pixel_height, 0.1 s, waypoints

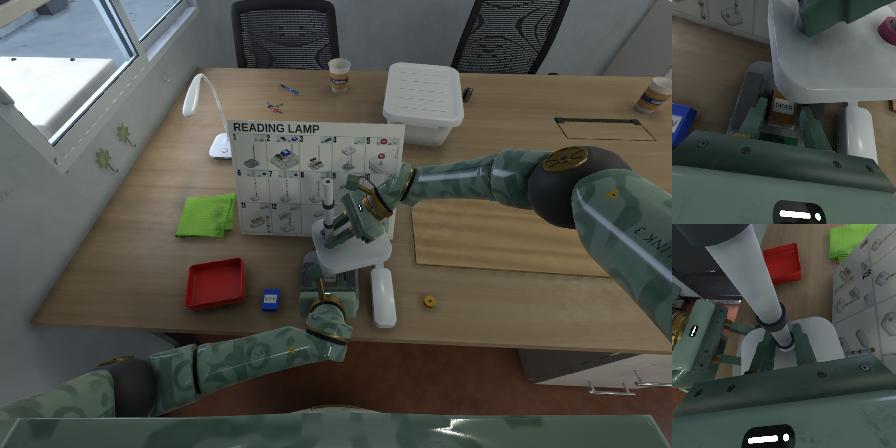R -17 555 367, -76 61 -20, -26 -1 96, 25. L -16 637 298, 1 63 77, 100 -1 0, 46. Base. Head 0 54. Camera 680, 0 81 59, 100 0 0

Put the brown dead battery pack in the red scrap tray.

R328236125500501500475 L328279037500500500500 B500500500 E501500
